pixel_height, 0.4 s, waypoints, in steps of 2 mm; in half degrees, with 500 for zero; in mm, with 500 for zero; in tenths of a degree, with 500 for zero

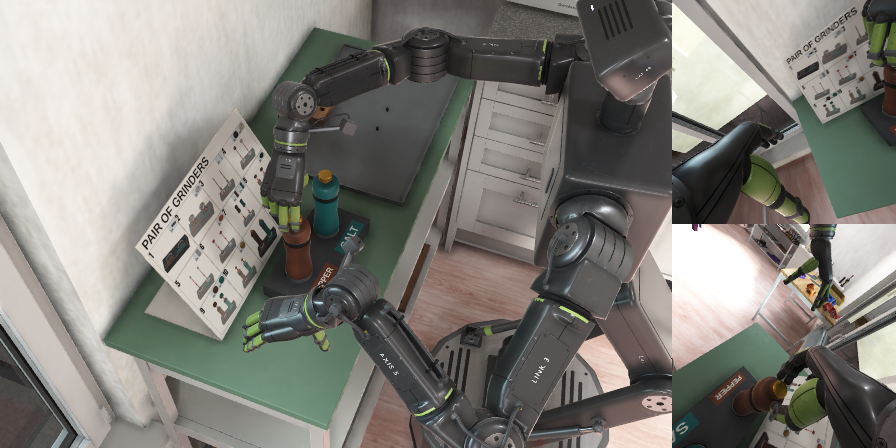R -80 1087 881, -1 100 1, -18 1 -98, 32, tips 15 23 124, 23 71 125, 7 70 125, -10 40 66, -21 39 60. L -77 1060 600, 0 100 0, 97 0 -23, 96, tips 15 12 123, 21 -106 124, 4 -106 125, -13 -107 122, -28 -104 102. Base. Camera 2085, 0 78 62, 100 0 0

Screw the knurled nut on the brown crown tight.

R294216498500475500501t500501500i501499500m500500500r500500500l500500499 L289337512500500500500 B500501500
